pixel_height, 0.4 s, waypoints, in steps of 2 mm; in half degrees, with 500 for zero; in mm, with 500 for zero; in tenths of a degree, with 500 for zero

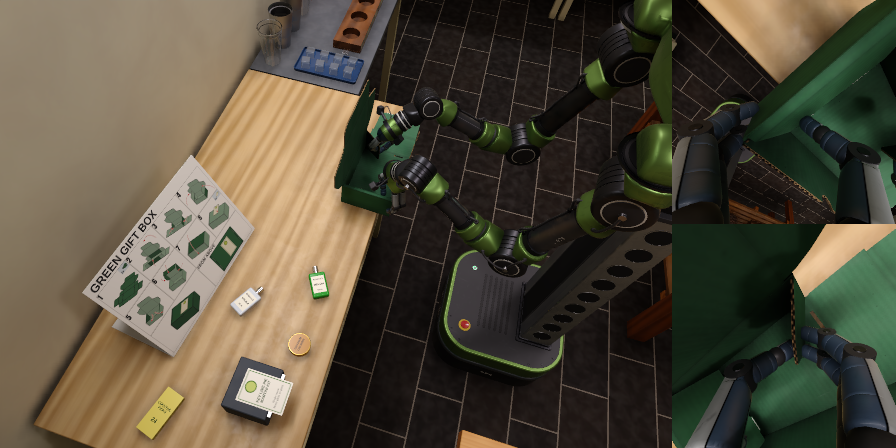R 153 1174 1003, -39 91 12, 76 24 60, 0, tips 0 8 139, 12 25 147, -12 25 147. L 188 1180 815, -8 100 3, -40 -6 92, 40, tips 0 26 143, 12 -35 146, -12 -28 145. Base. Camera 2089, 2 85 52, 100 -3 0

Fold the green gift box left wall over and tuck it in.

R372149457498500500500t500519485i500488498m500477492 L386203446497501501468t500485497i500522497m500518497 B500500500
